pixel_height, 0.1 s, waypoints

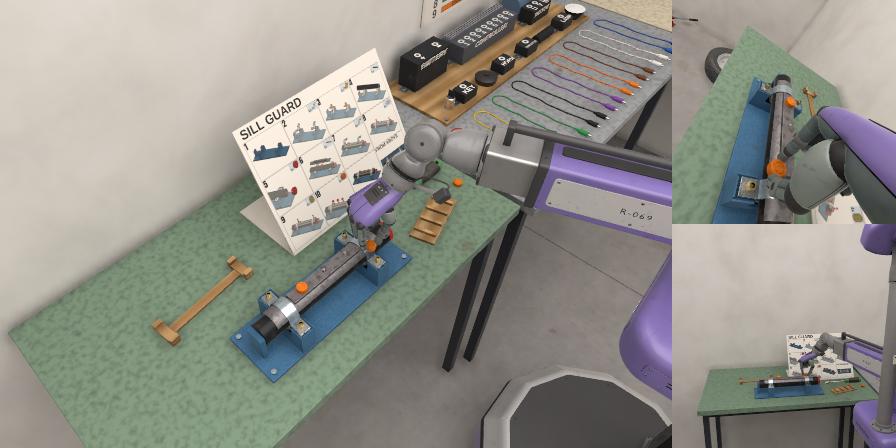R 51 802 653, 1 100 0, -90 1 -43, 1, tips 15 32 121, 16 64 122, 7 33 70, -8 29 64, -17 31 56. Base. Camera 929, -2 75 66, 100 2 0

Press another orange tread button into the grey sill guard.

R337252133500528501499t501509497i501491498m500500499r500500499l501500502 B500500500
